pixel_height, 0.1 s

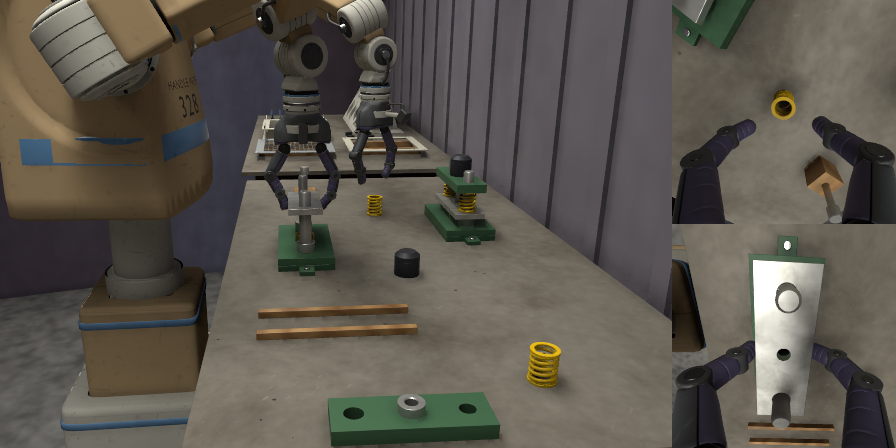R -54 269 997, 1 100 -1, 100 -1 9, 47, tips 0 -32 145, 0 31 146. L 77 274 1225, 0 100 0, -70 0 -72, 56, tips 0 36 146, 0 -36 146. Base. Camera 360, 0 30 95, 100 0 0

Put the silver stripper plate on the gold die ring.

R303203085500500500485t500531488i500456480 L373173086500500500501t500500500i500500500 B500500500
